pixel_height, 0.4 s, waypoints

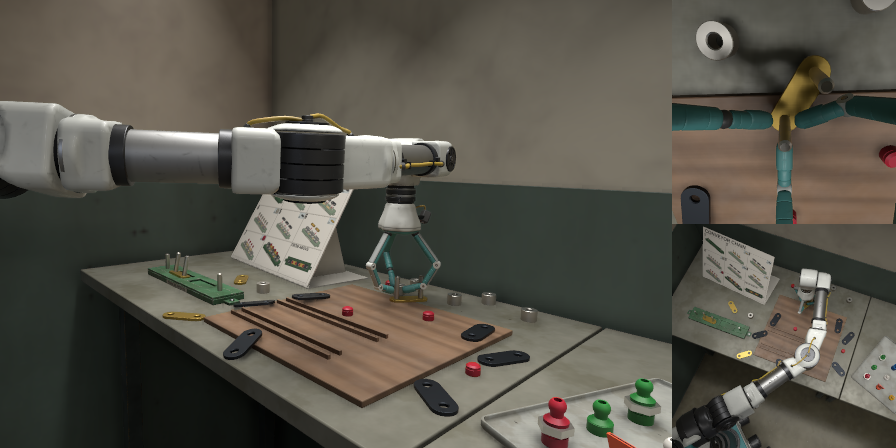R 130 276 929, 0 100 0, 20 0 -98, 22, tips 0 -18 167, 15 9 168, -15 9 167. Base. Camera 285, 0 13 99, 100 -2 0

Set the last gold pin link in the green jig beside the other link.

R395300009500500500488t500506500i494496500m506496500 B500500500
